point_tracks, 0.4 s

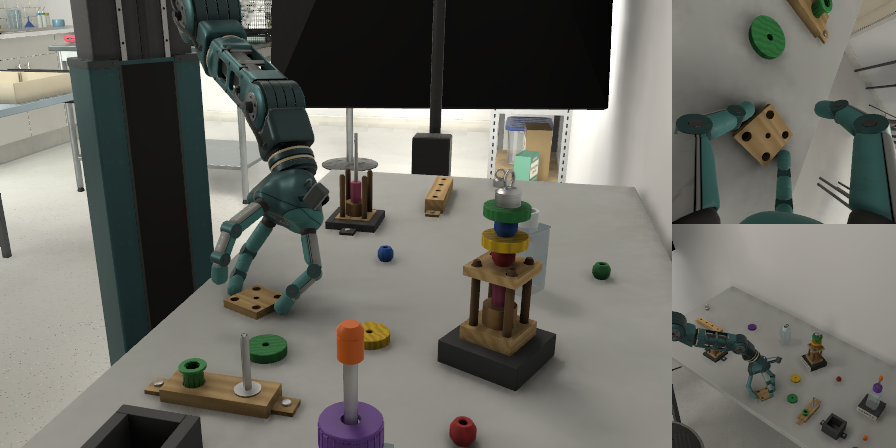R -108 77 825, -40 89 -22, -91 -38 15, 80, tips 0 -48 152, 42 24 152, -42 24 152. Base. Camera 372, -1 -94 -33
0: (287.8, 199.6, 0.851)
1: (283.6, 302.2, 0.817)
2: (210.5, 270.2, 0.832)
3: (0.000, -0.048, 0.152)
4: (0.042, 0.024, 0.152)
5: (-0.042, 0.024, 0.152)
base: (0.000, 0.000, 0.000)

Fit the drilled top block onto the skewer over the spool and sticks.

0: (288.3, 201.5, 0.853)
1: (273.8, 299.4, 0.822)
2: (221.1, 276.2, 0.833)
3: (0.000, -0.036, 0.151)
4: (0.028, 0.016, 0.150)
5: (-0.028, 0.016, 0.150)
